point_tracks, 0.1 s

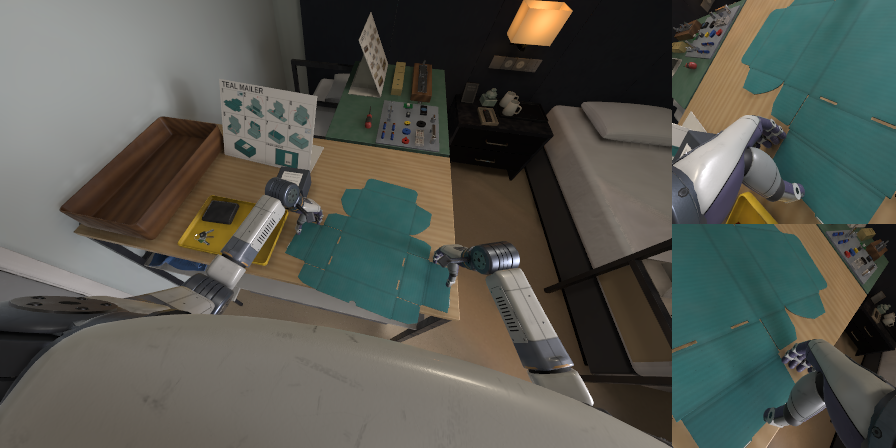R 342 151 729, 2 74 68, -7 -68 73, 73, tips 15 3 125, 21 91 125, 4 91 125, -12 92 122, -28 93 108. L -100 7 822, -18 67 72, -69 43 -58, 74, tips 15 -3 125, 21 -92 125, 4 -91 125, -12 -91 122, -28 -93 108. Base. Head 11 57. Camera 1602, 0 -54 -84
0: (454.7, 245.0, 0.648)
1: (448.3, 282.8, 0.695)
2: (436.3, 258.6, 0.764)
3: (0.015, 0.003, 0.125)
4: (0.021, 0.091, 0.125)
5: (0.004, 0.091, 0.125)
6: (-0.012, 0.092, 0.122)
7: (-0.028, 0.093, 0.108)
10: (310.7, 200.3, 0.735)
11: (296.9, 230.8, 0.795)
12: (316.7, 219.4, 0.849)
13: (0.015, -0.003, 0.125)
14: (0.021, -0.092, 0.125)
15: (0.004, -0.091, 0.125)
16: (-0.012, -0.091, 0.122)
17: (-0.028, -0.093, 0.108)
base: (0.000, 0.000, 0.000)
head: (0.199, 1.001)

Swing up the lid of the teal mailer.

0: (452.9, 249.8, 0.640)
1: (447.7, 287.7, 0.687)
2: (434.3, 262.9, 0.755)
3: (0.015, 0.002, 0.125)
4: (0.021, 0.090, 0.125)
5: (0.004, 0.090, 0.125)
10: (305.0, 209.4, 0.717)
11: (291.7, 240.5, 0.774)
12: (311.4, 228.0, 0.830)
14: (0.021, -0.089, 0.125)
15: (0.004, -0.090, 0.125)
16: (-0.012, -0.092, 0.122)
